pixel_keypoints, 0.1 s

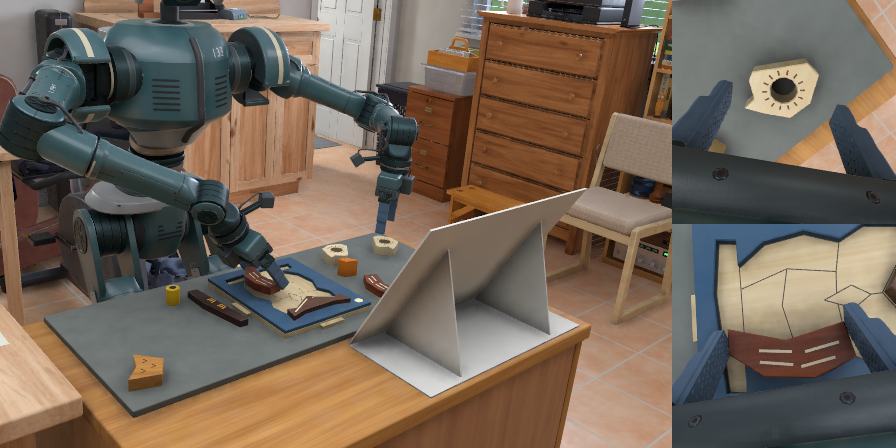R -137 92 1382, 37 62 69, 71 29 -64, 94. L 111 -5 1628, -13 92 36, 30 -31 90, 82. Base. Camera 633, 7 -94 -35

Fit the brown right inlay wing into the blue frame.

R399519499410563497447589503 L557419500
